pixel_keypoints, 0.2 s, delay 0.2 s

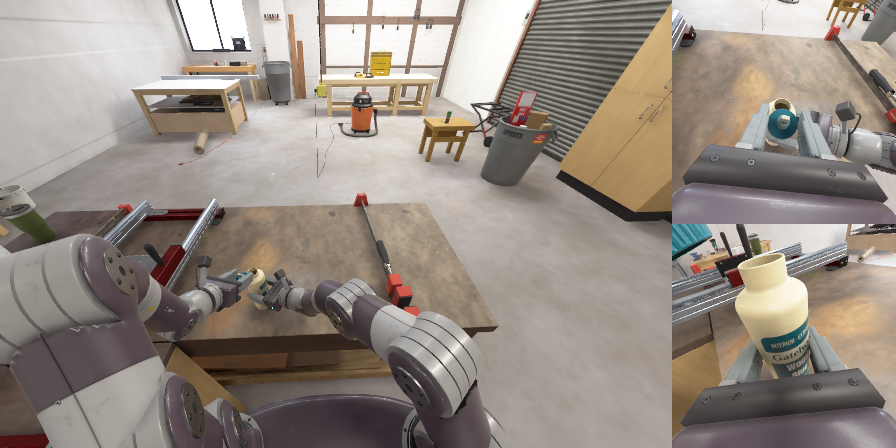R -269 223 780, -86 -6 50, 43 -59 68, 61. L -277 154 656, 17 -14 97, 98 15 -15, 41. Camera 773, 0 -76 -65

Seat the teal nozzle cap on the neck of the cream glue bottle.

R448606502415607507429584498 L385589553419567545404563543
